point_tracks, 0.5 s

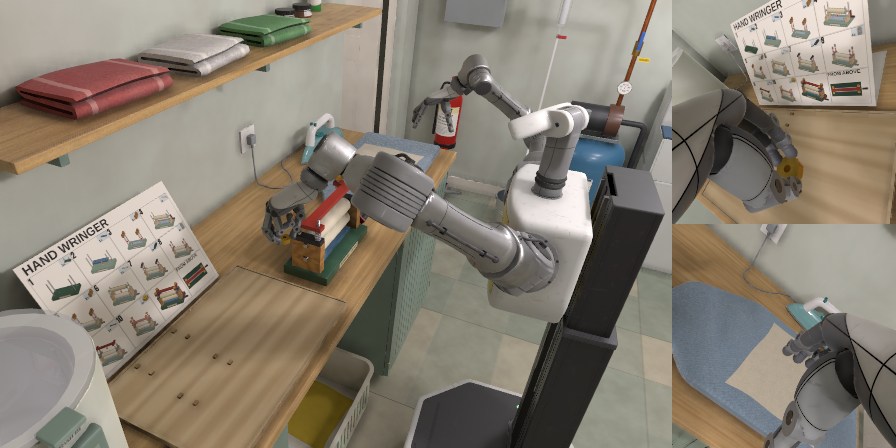R 335 -335 1719, -2 84 54, -93 -21 29, 104, tips 9 -10 133, 25 112 135, 7 113 135, -11 113 131. L -121 26 1177, -4 84 54, 94 -16 31, 19, tips 16 -33 134, 26 -68 135, 6 -69 135, -12 -47 60. Base. Camera 1747, 3 -84 -54
0: (436.8, 91.5, 1.654)
1: (450.1, 128.6, 1.702)
2: (414.5, 123.0, 1.737)
3: (0.009, -0.010, 0.133)
4: (0.025, 0.112, 0.135)
5: (0.007, 0.113, 0.135)
6: (-0.011, 0.113, 0.131)
10: (283.0, 189.5, 1.112)
11: (291.9, 232.8, 1.183)
12: (275.8, 235.5, 1.171)
13: (0.016, -0.033, 0.134)
14: (0.026, -0.068, 0.135)
15: (0.006, -0.069, 0.135)
16: (-0.012, -0.047, 0.060)
base: (0.000, 0.000, 0.000)

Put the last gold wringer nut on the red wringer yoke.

0: (436.9, 91.6, 1.655)
1: (450.1, 128.6, 1.702)
2: (414.6, 123.0, 1.737)
10: (316.1, 166.0, 1.190)
11: (320.3, 209.0, 1.256)
12: (310.7, 209.3, 1.253)
13: (0.016, -0.050, 0.129)
14: (0.024, -0.060, 0.132)
15: (0.006, -0.059, 0.131)
